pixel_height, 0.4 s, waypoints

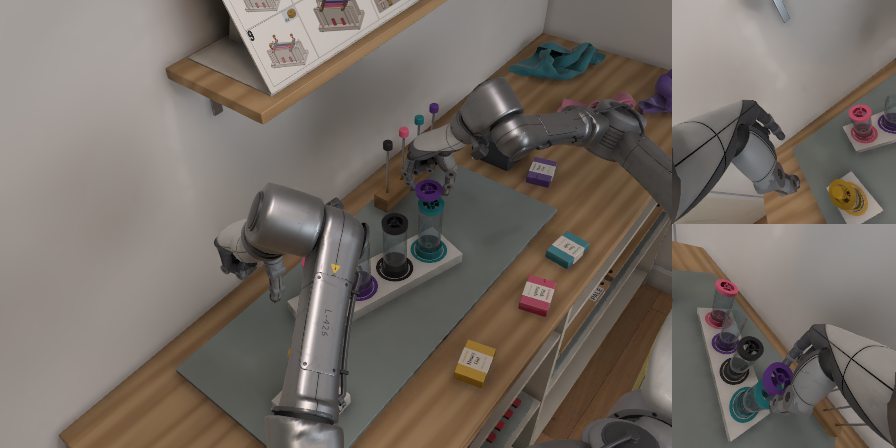R 131 862 991, 0 100 0, -94 0 33, 31, tips 13 17 134, 16 80 135, 7 49 67, -11 47 60. L -162 739 656, 0 100 0, 71 0 -70, 41, tips 12 -12 134, 16 -90 136, 7 -47 80, -11 -43 71. Base. Camera 1084, -4 69 72, 100 6 0

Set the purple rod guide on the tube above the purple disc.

R368216221500500501485t499516497i502484497m500500500r500500500 L258278345500500500501t500500500i499500500m499500499r500500500 B500500500
